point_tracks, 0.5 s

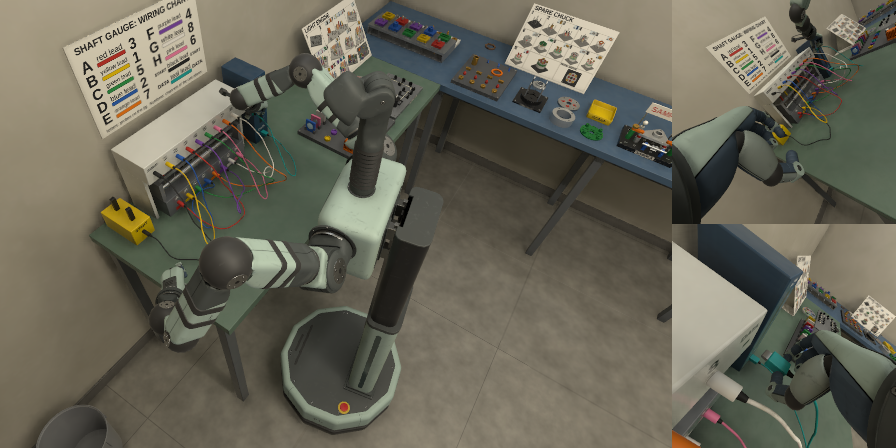R -296 -390 1583, -32 42 85, 56 -64 53, 7, tips 15 25 90, 15 51 92, 5 38 52, -8 37 46. L -376 149 1124, 2 25 97, 38 90 -24, 13, tips 14 -21 90, 14 -58 91, 5 -36 63, -8 -34 56. Base. Camera 2106, 8 -61 -79
0: (257.8, 91.2, 1.481)
1: (249.6, 115.7, 1.576)
2: (254.5, 111.9, 1.590)
3: (0.015, 0.025, 0.090)
4: (0.015, 0.051, 0.092)
5: (0.005, 0.038, 0.052)
6: (-0.008, 0.037, 0.046)
10: (168.6, 275.7, 1.007)
11: (188.7, 288.0, 1.120)
12: (184.8, 275.8, 1.128)
13: (0.014, -0.021, 0.090)
14: (0.014, -0.058, 0.091)
15: (0.005, -0.036, 0.063)
16: (-0.008, -0.034, 0.056)
base: (0.000, 0.000, 0.000)

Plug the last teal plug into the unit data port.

0: (257.8, 91.2, 1.481)
1: (250.2, 115.3, 1.578)
2: (253.9, 112.4, 1.588)
3: (0.015, 0.031, 0.087)
4: (0.016, 0.044, 0.088)
10: (168.7, 275.7, 1.007)
11: (188.8, 288.0, 1.120)
12: (184.9, 275.8, 1.127)
13: (0.015, -0.021, 0.090)
15: (0.005, -0.036, 0.062)
16: (-0.008, -0.034, 0.055)
